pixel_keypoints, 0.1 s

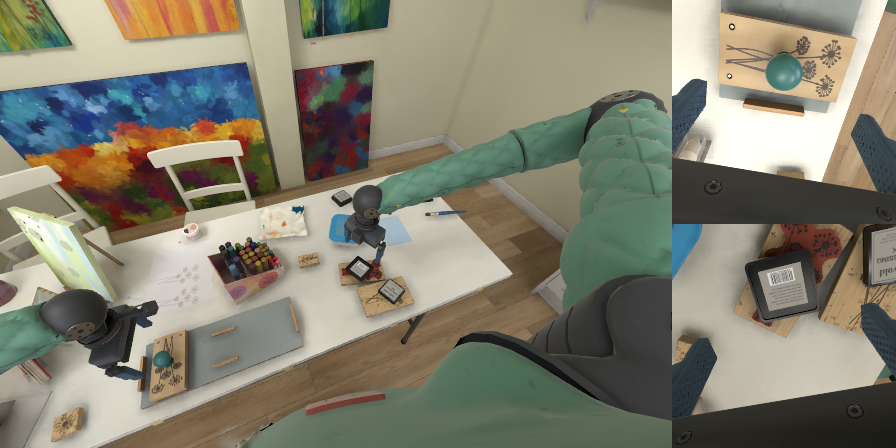R 85 80 820, 0 65 76, 75 51 -43, 110. L -463 297 612, 0 65 76, 30 72 -62, 110. Base. Camera 833, 0 -65 -76

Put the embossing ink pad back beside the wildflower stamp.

done
